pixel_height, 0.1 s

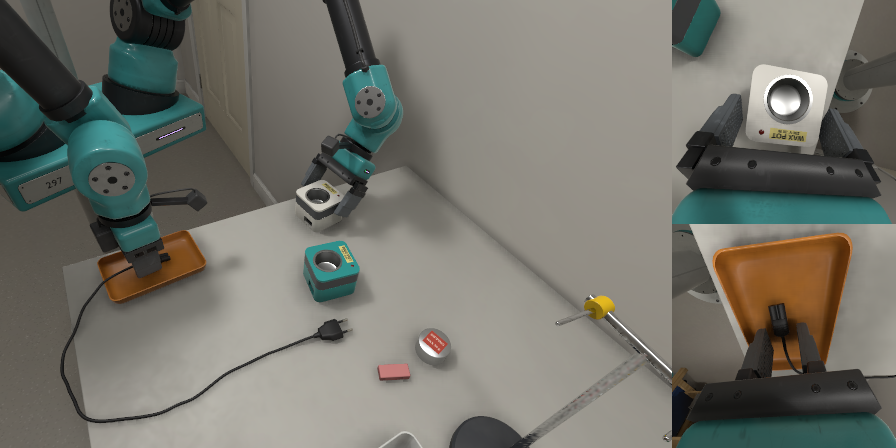R -261 497 411, 0 100 0, 65 0 -76, 32. L 35 475 590, -45 81 -38, -65 0 76, 94. Camera 524, 8 68 73, 99 -11 0

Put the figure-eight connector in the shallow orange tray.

R136241068500500500512 L335177086500500500500
